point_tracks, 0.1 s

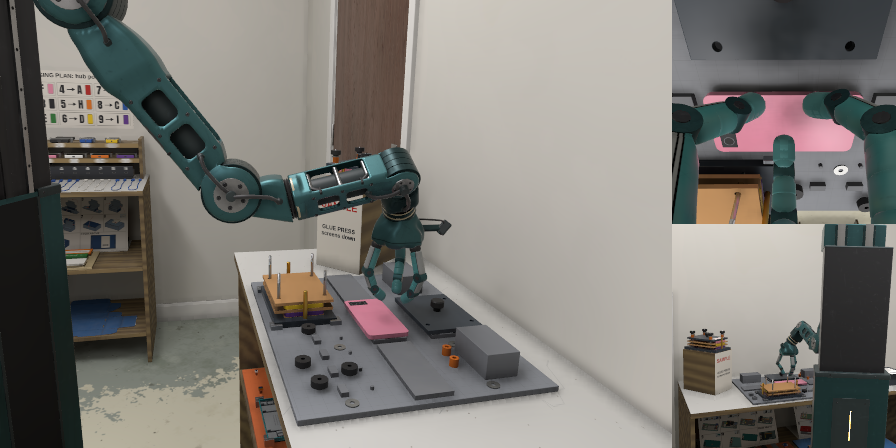R 108 125 987, -3 97 24, -26 22 -94, 34, tips 0 -25 152, 22 13 152, -22 13 152. Base. Camera 425, 3 -97 -24
0: (397.5, 227.8, 0.959)
1: (395.6, 285.6, 1.012)
2: (391.2, 295.5, 0.962)
3: (0.000, -0.025, 0.152)
4: (0.022, 0.013, 0.152)
5: (-0.022, 0.013, 0.152)
base: (0.000, 0.000, 0.000)

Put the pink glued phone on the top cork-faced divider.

0: (397.1, 227.8, 0.959)
1: (395.5, 285.5, 1.013)
2: (390.9, 295.6, 0.962)
4: (0.022, 0.012, 0.152)
5: (-0.026, 0.015, 0.152)
